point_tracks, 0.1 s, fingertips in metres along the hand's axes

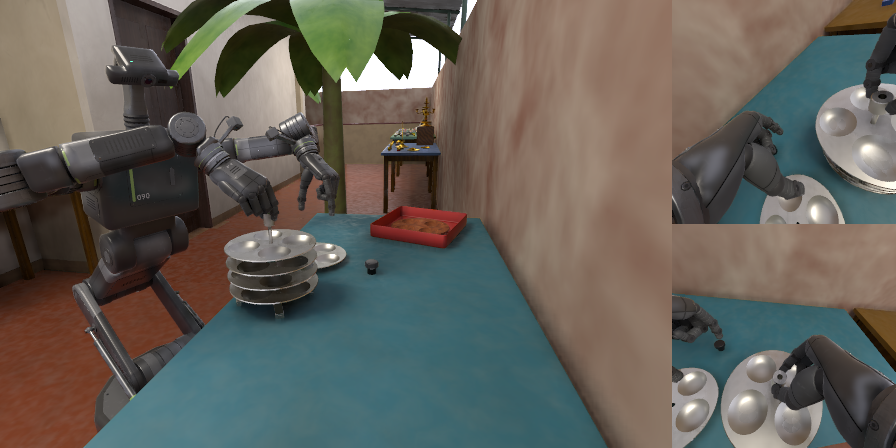R -146 -20 765, 28 76 59, 80 16 -58, 9, tips 16 29 124, 16 61 125, 6 45 62, -10 43 56, -22 42 51. L -49 -40 893, -9 99 13, -80 -15 58, 56, tips 15 2 124, 15 -95 126, 6 -44 74, -10 -40 66, -21 -40 59. Base. Camera 407, -3 -95 -30
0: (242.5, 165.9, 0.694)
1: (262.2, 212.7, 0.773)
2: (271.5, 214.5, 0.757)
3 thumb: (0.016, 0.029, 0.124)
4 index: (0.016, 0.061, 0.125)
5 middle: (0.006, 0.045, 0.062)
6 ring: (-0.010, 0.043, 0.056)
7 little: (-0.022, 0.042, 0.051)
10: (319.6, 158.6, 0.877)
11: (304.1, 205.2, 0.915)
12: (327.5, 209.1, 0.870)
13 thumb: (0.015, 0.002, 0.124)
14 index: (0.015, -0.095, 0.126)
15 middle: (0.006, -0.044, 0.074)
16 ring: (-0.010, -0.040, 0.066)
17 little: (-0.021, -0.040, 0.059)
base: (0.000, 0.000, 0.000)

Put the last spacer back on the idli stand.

0: (242.7, 167.4, 0.695)
1: (263.8, 214.3, 0.772)
2: (270.2, 215.6, 0.760)
3 thumb: (0.018, 0.047, 0.119)
4 index: (0.018, 0.045, 0.119)
5 middle: (0.006, 0.045, 0.063)
10: (320.4, 159.7, 0.881)
11: (304.9, 206.0, 0.920)
12: (328.0, 209.9, 0.874)
14 index: (0.015, -0.095, 0.125)
